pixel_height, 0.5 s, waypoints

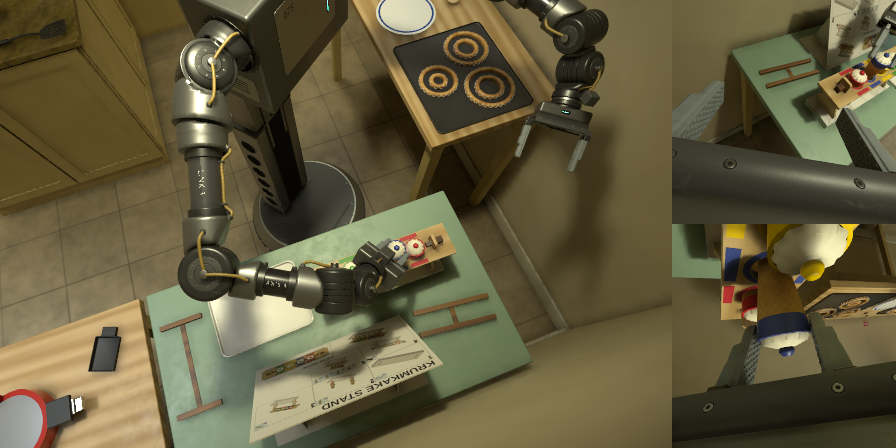R 118 952 309, 50 63 59, -77 1 64, 48. L 459 823 485, -30 50 -81, -94 0 35, 110. Base. Camera 1149, -3 93 37, 100 3 0

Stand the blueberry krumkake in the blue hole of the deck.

R393254157500500500499 L544158326
